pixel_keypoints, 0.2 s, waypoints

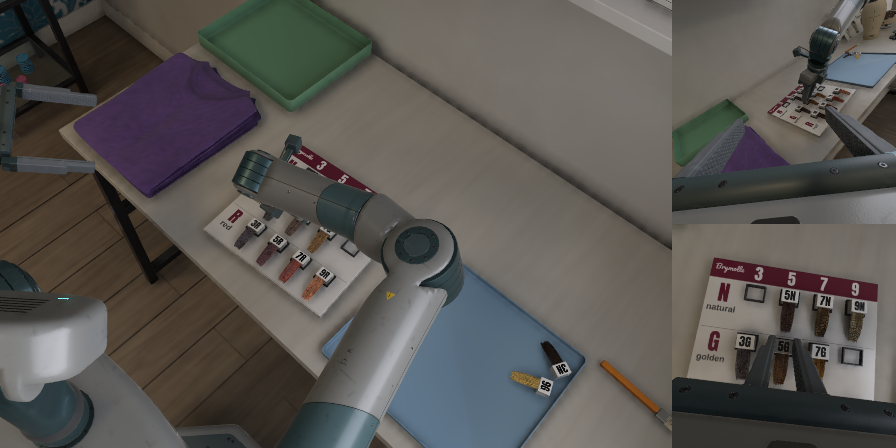R -62 -29 1277, 26 20 95, 78 53 -32, 27. L -435 -160 1095, 92 4 40, 14 90 -41, 128. Base. Camera 1103, 2 -54 -84

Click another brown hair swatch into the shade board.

R451464511465480507473487513 L177352500252417500255311500 B500501500
